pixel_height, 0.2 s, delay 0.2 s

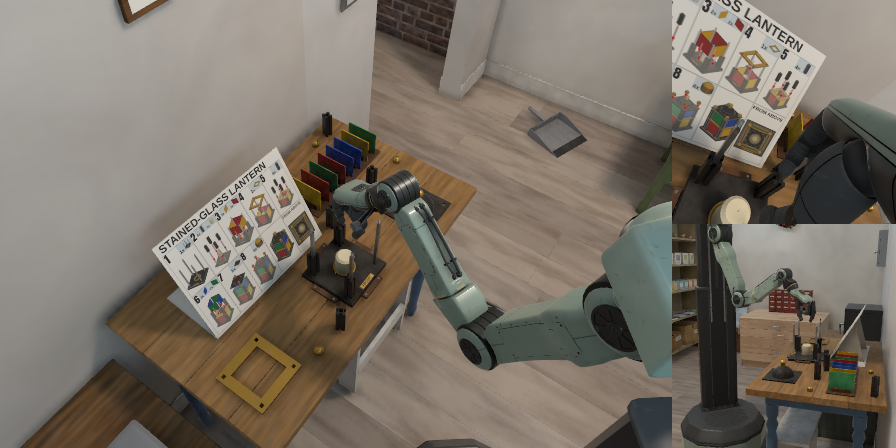R 37 1067 823, -2 100 0, -60 -2 80, 22, tips 20 27 148, 20 84 150, 8 52 89, -13 48 80. Base. Camera 1285, 0 79 61, 100 -1 0

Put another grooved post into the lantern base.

R365238263492524510501t500499500i499501500m500500500r500500500 B500500500
